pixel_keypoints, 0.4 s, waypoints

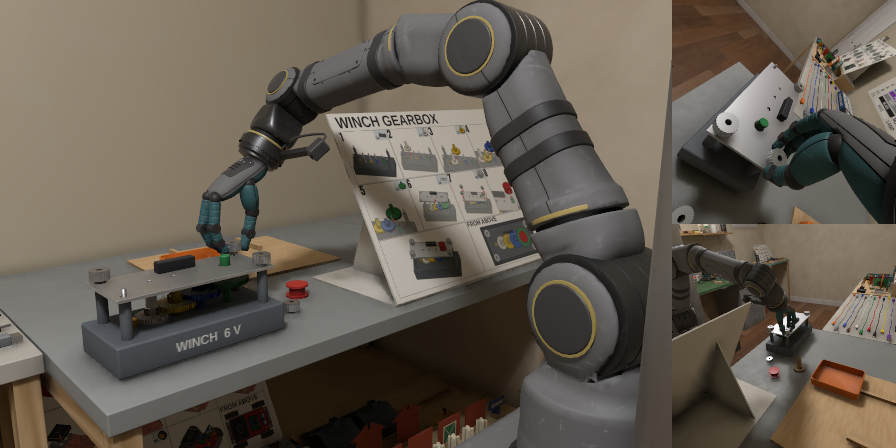R -137 26 802, 1 98 21, -84 12 -53, 18, tips 13 24 105, 20 54 105, 5 53 106. Base. Camera 290, -1 -98 -20

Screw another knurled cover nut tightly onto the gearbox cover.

R392392500404529485389529512t501515495i499493498m500493497 B500500500
